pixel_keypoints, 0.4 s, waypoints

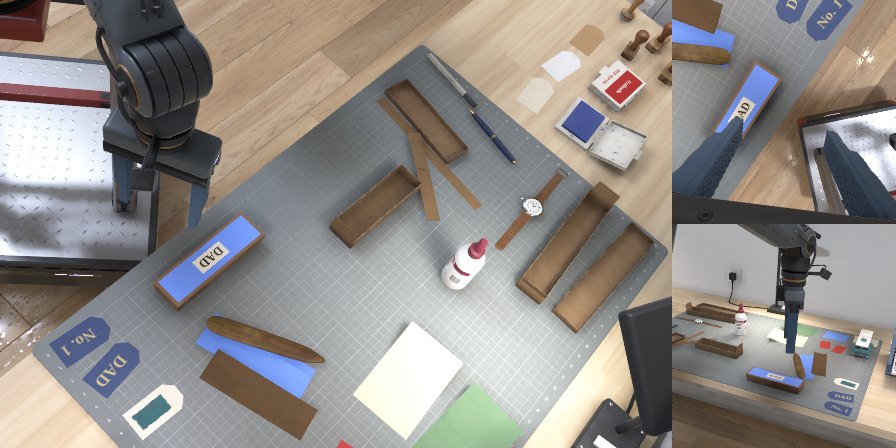R -232 -27 1015, -21 47 86, -93 -36 -4, 84. Camera 1098, 21 -47 -86

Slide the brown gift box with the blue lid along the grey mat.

R376455599396553578346482600
